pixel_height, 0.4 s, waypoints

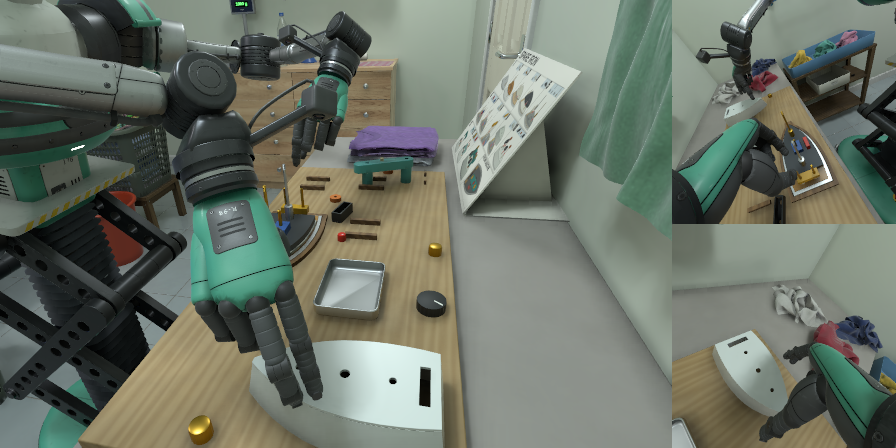R -52 255 262, 16 98 11, 24 7 -97, 96, tips 15 -12 123, 24 105 124, 7 106 125, -10 40 66, -21 39 60. L -70 213 642, -31 95 0, 16 6 99, 12, tips 16 -28 125, 16 -66 126, 6 -44 72, -10 -41 63, -22 -40 57. Base. Camera 364, -2 48 88, 100 4 0

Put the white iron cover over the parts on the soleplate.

R346353091493543517500t500500500i500500500m500500500r500501499l500500500 L313133161502455498499t500500500i500500500m500500501r500500502l501500503 B500500501
